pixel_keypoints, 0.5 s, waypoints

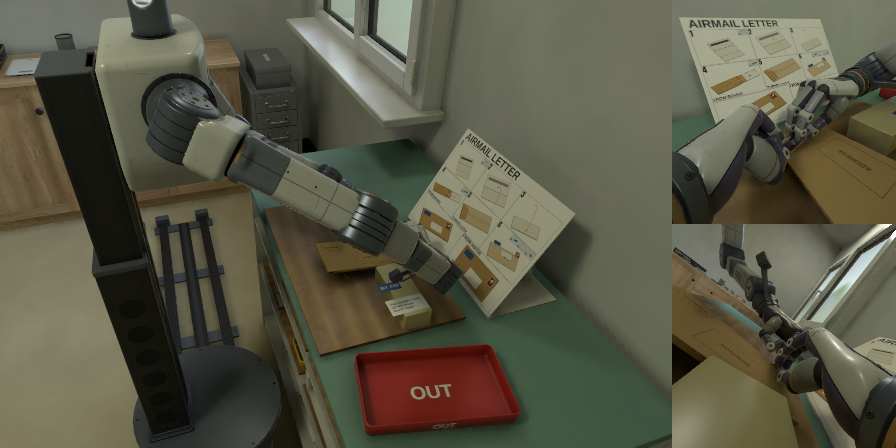R 149 48 1303, -26 18 95, -24 -96 12, 4, tips 15 42 123, 25 61 125, 7 61 125, -10 43 56, -21 42 51. L 135 32 1333, 34 94 2, -94 34 10, 0, tips 21 -44 80, 17 -51 125, 7 -44 74, -10 -40 66, -23 -38 59. Base. Camera 854, 2 -80 -60

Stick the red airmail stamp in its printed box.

R577519490560539491556520492t500498500m500500500r500499500l500499501 L534454501545520502553516502t500500500i500502499m500500500r500500500l500500500 B500501500
